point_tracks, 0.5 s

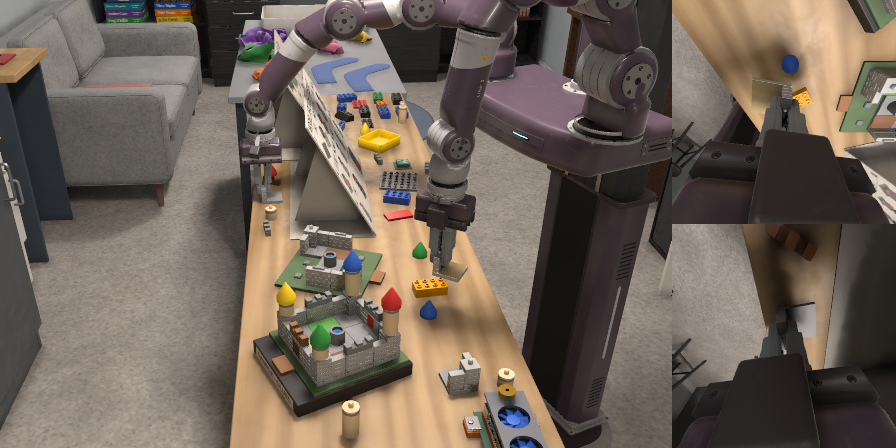R -178 -89 1687, 0 87 49, 99 -7 11, 11. L 191 57 1248, 0 88 48, -87 -23 43, 11. Base. Camera 770, 0 -88 -48
0: (259.7, 141.0, 1.629)
1: (256.2, 186.9, 1.685)
2: (268.8, 186.2, 1.689)
10: (445.1, 195.3, 1.191)
11: (432.3, 252.4, 1.255)
12: (448.3, 256.7, 1.242)
base: (0.000, 0.000, 0.000)

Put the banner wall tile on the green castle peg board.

0: (259.8, 141.0, 1.629)
1: (258.5, 186.8, 1.686)
2: (266.7, 186.3, 1.689)
10: (426.0, 187.4, 1.211)
11: (419.6, 243.2, 1.278)
12: (424.5, 248.4, 1.262)
